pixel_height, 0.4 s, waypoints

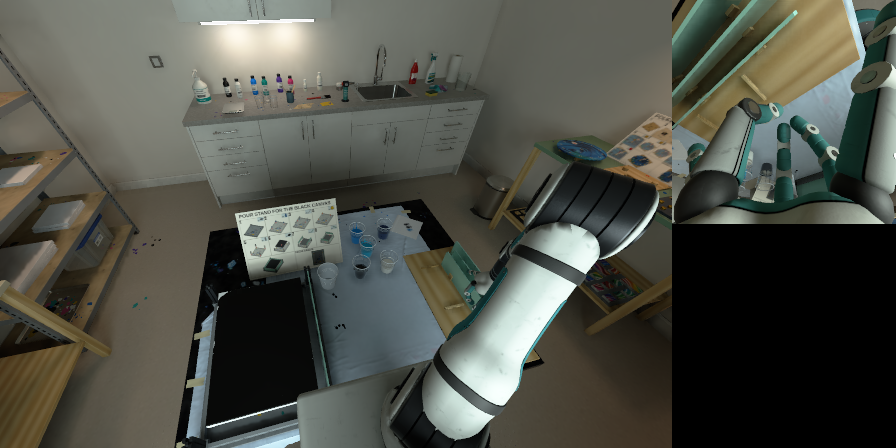R 470 783 427, -4 100 0, -97 -4 -22, 15, tips 0 -15 147, 113 -36 129, 9 13 147, -9 13 147, -112 -37 129. Base. Camera 962, 0 70 72, 100 0 0

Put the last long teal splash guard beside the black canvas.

R519301171500500495501t500499499i500500500m500501500r500501500l500500500 B500500500
